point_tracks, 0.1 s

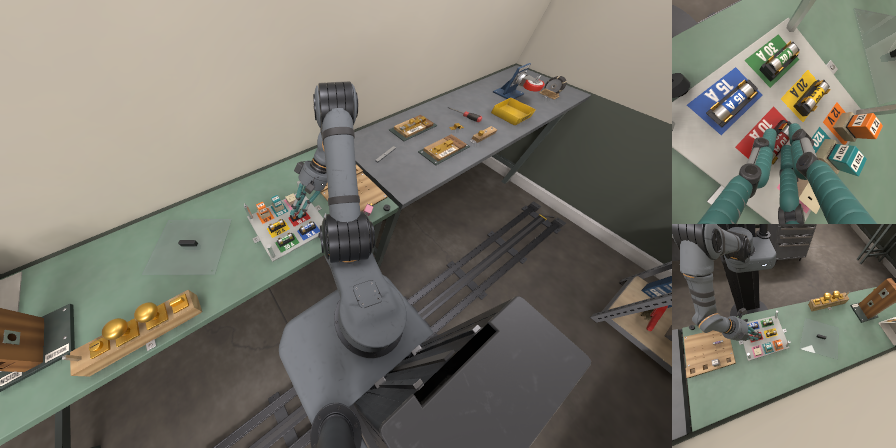R -152 -47 905, -46 72 52, -69 7 -72, 20. Base. Camera 753, 0 -57 -82
0: (308.2, 185.7, 0.843)
1: (300.0, 210.6, 0.920)
2: (291.5, 210.9, 0.891)
base: (0.000, 0.000, 0.000)

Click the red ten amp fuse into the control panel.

0: (308.2, 185.8, 0.843)
1: (301.1, 210.5, 0.924)
2: (290.3, 211.0, 0.887)
